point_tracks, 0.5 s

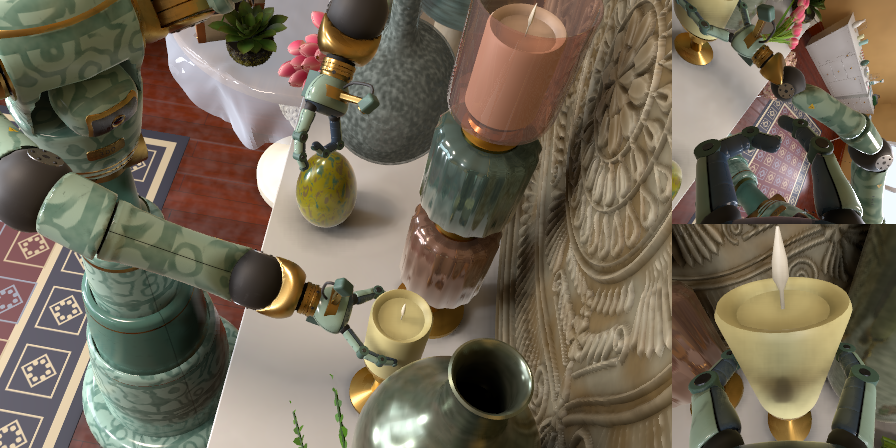R 69 123 798, 93 35 8, -24 78 -58, 62, tips 0 -36 96, 0 37 97. L -34 -69 770, -33 94 10, -66 -15 -74, 0, tips 0 0 96, 0 -7 72. Camera 902, 6 -58 -81
0: (297.0, 294.4, 0.788)
1: (401.5, 300.2, 0.821)
2: (387.8, 362.0, 0.774)
3: (0.000, -0.036, 0.096)
4: (0.000, 0.037, 0.097)
10: (340.7, 57.3, 0.758)
11: (298.4, 159.3, 0.763)
12: (310.8, 163.2, 0.777)
13: (0.000, 0.000, 0.096)
14: (0.000, -0.007, 0.072)

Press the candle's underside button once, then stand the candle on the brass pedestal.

0: (296.8, 296.8, 0.794)
1: (399.4, 307.8, 0.823)
2: (388.2, 358.2, 0.784)
3: (0.000, 0.003, 0.085)
4: (0.000, -0.016, 0.072)
10: (340.7, 57.0, 0.758)
11: (298.4, 159.1, 0.763)
12: (310.8, 163.0, 0.778)
14: (0.000, -0.007, 0.071)
